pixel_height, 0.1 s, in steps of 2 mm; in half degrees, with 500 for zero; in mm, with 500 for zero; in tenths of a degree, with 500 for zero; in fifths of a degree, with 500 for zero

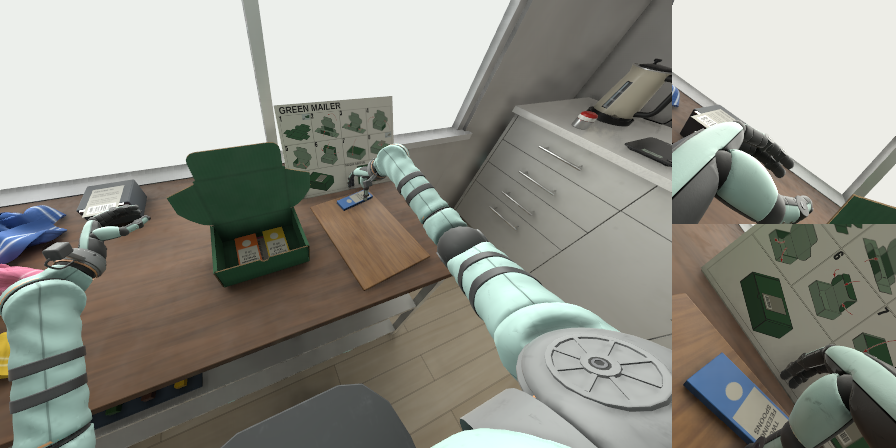R 111 504 596, 0 100 0, -56 0 83, 69, tips 13 -2 104, 18 80 105, 3 80 105. L -405 383 336, 57 14 81, 82 0 -57, 30, tips 13 -18 104, 17 -61 105, 3 -61 105. Base. Head -22 39. Camera 1313, 5 75 66, 100 -7 0

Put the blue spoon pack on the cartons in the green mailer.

R357190405500500500500t500500500i500500500m500500500 L137214465500500500499t500500500i500500499m500499500 B500500500
